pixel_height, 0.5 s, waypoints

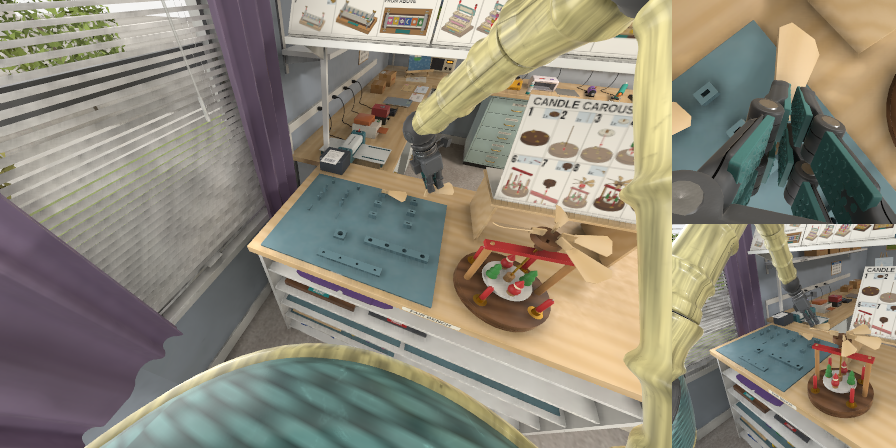R 327 478 641, 46 88 10, 20 1 -98, 4. Camera 661, 0 72 69, 100 0 0

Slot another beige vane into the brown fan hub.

R461182256500432498496
